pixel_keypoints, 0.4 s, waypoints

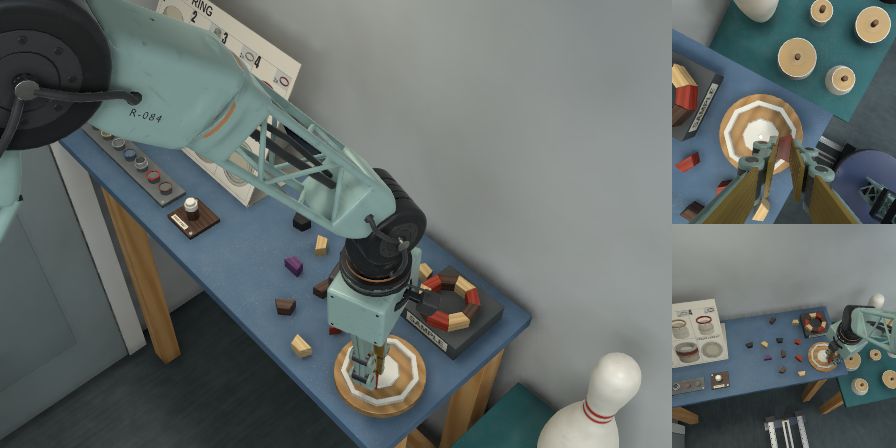R 50 217 1127, 0 67 74, -47 66 -59, 18. Base. Camera 1069, 0 -66 -75

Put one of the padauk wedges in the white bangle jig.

R535656513537710511527735513 B500500500
